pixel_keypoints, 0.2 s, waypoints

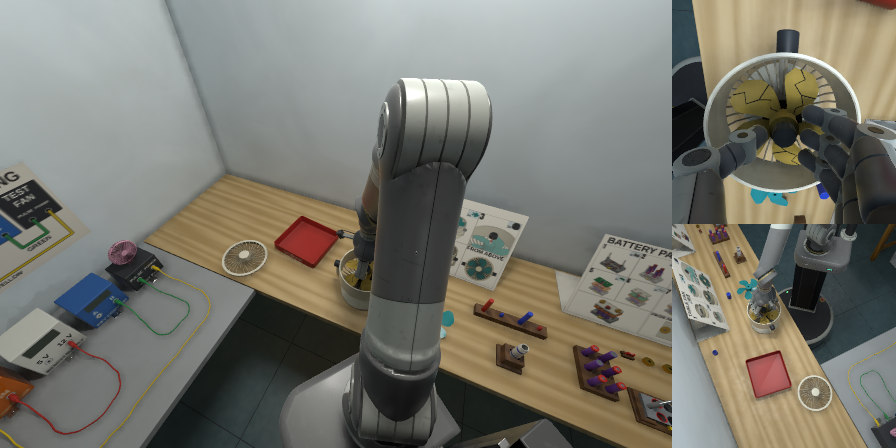R 102 144 885, 2 66 75, 40 -70 60, 38, tips 0 -32 175, 30 29 178, 0 29 178, -30 29 178. Base. Head -27 46. Camera 891, 0 -70 -72

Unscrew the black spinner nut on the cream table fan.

R531529502521570504536553497t500500500i500500500m500501500r500499499 B500500500
